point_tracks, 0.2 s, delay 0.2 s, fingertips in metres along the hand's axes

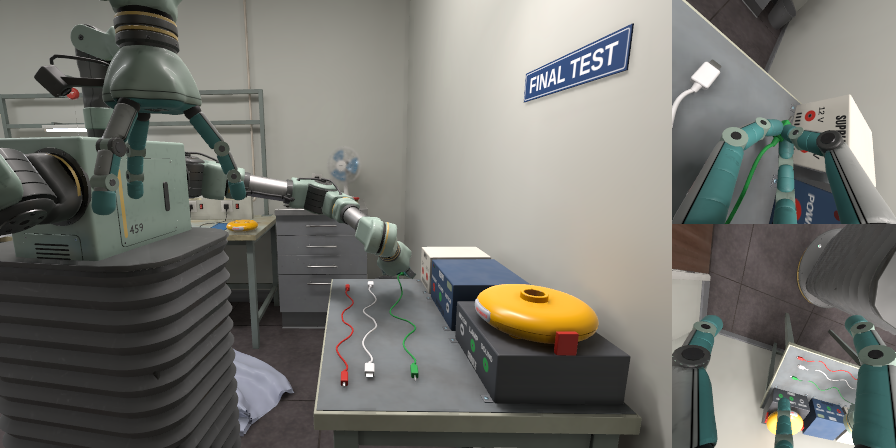R -197 -36 401, 1 98 18, 19 -18 97, 142, tips 0 -82 147, 71 41 147, -71 41 147. L 193 135 1022, 38 43 82, 25 -90 36, 3, tips 0 5 145, 11 -3 146, -11 -3 145. Base. Camera 386, -1 -98 -18
0: (151.1, 79.7, 0.379)
1: (104.0, 199.4, 0.323)
2: (201.7, 185.4, 0.480)
3 thumb: (0.000, -0.082, 0.147)
4 index: (0.071, 0.041, 0.147)
5 middle: (-0.071, 0.041, 0.147)
10: (391.4, 254.8, 0.924)
11: (402.3, 265.8, 1.026)
12: (400.8, 273.3, 1.018)
13 thumb: (0.000, 0.005, 0.145)
14 index: (0.011, -0.003, 0.146)
15 middle: (-0.011, -0.003, 0.145)
base: (0.000, 0.000, 0.000)

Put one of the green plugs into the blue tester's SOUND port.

0: (151.2, 79.8, 0.379)
1: (104.1, 199.5, 0.323)
2: (201.7, 185.5, 0.479)
10: (375.5, 253.5, 0.892)
11: (402.2, 265.2, 0.971)
12: (397.5, 276.4, 0.964)
13 thumb: (0.000, -0.010, 0.135)
14 index: (-0.015, 0.008, 0.127)
15 middle: (0.015, 0.008, 0.127)
